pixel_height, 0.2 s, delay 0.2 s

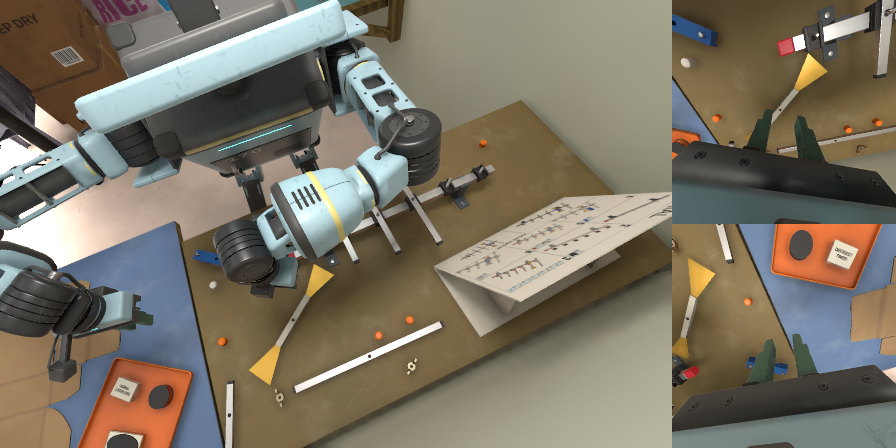R -446 585 69, 0 100 -1, -97 0 -25, 25. L -173 611 146, 0 100 0, 100 0 -10, 32. Base. Camera 779, -8 91 41, 100 9 0

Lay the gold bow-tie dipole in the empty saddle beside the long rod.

R138321193 L279283168 B493455473
